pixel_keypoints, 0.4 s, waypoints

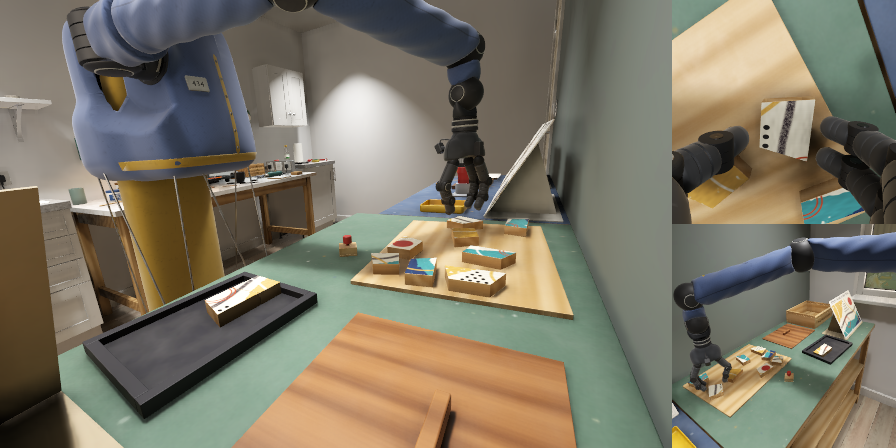R 325 -53 791, 7 97 25, 88 -18 44, 62, tips 0 -43 177, 15 42 178, -15 41 178. Camera 242, -7 -97 -25

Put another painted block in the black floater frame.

R627417511614491510636484509t500500500i500501500m500500500
